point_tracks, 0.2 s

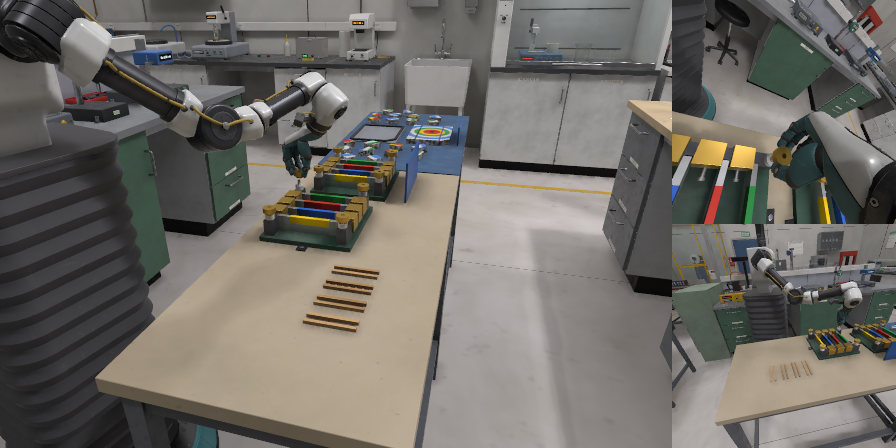R -104 -145 1295, 0 91 42, -80 -25 55, 24, tips 15 27 124, 21 65 125, 4 67 125, -12 59 122, -27 61 109. Base. Camera 1381, -1 -90 -43
0: (295.7, 127.2, 1.244)
1: (303.4, 172.0, 1.283)
2: (291.4, 168.9, 1.307)
3: (0.015, 0.027, 0.124)
4: (0.021, 0.065, 0.125)
5: (0.004, 0.067, 0.125)
6: (-0.012, 0.059, 0.122)
7: (-0.027, 0.061, 0.109)
base: (0.000, 0.000, 0.000)

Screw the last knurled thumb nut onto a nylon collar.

0: (295.6, 127.1, 1.244)
1: (301.3, 171.3, 1.288)
2: (293.6, 169.4, 1.303)
3: (0.016, 0.040, 0.121)
4: (0.021, 0.059, 0.124)
5: (0.004, 0.062, 0.124)
